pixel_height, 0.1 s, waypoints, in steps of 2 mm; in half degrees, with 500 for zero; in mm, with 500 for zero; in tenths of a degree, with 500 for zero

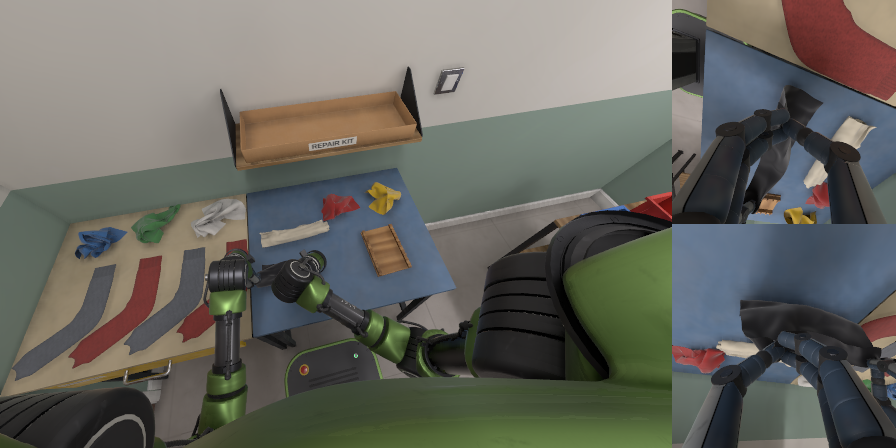R -98 740 296, -24 91 32, -79 1 -62, 0, tips 0 -8 145, 12 2 147, -12 3 147. L -263 753 266, 7 100 7, -48 -3 88, 0, tips 0 7 143, 12 -3 144, -12 -1 145. Base. Camera 1669, 0 85 53, 100 0 0

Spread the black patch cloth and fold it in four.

R307275451495500498501t500529482i500478487m500477487 L256285446490502498500t500478487i500516491m500518490 B500500500
